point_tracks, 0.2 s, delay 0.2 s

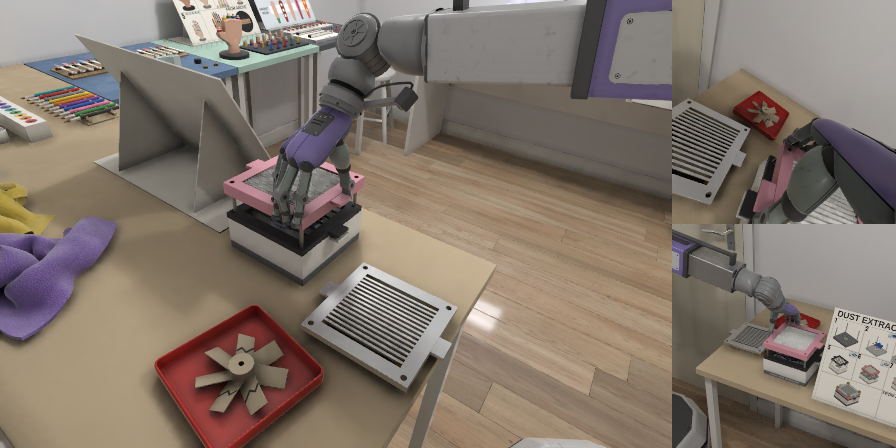R -24 -26 601, 2 85 53, -72 38 -58, 91, tips 15 -8 123, 22 97 121, 4 99 123, -13 105 120, -28 93 102. Base. Camera 1216, 5 -81 -58
0: (314.9, 124.9, 0.537)
1: (345.5, 192.2, 0.633)
2: (288.8, 219.6, 0.569)
3: (0.015, -0.008, 0.123)
4: (0.022, 0.097, 0.121)
5: (0.004, 0.099, 0.123)
6: (-0.013, 0.105, 0.120)
7: (-0.028, 0.093, 0.102)
base: (0.000, 0.000, 0.000)

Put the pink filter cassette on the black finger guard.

0: (315.0, 127.1, 0.538)
1: (342.0, 195.6, 0.630)
2: (292.9, 219.4, 0.574)
3: (0.015, 0.044, 0.116)
4: (0.021, 0.070, 0.123)
5: (0.004, 0.074, 0.122)
6: (-0.012, 0.096, 0.122)
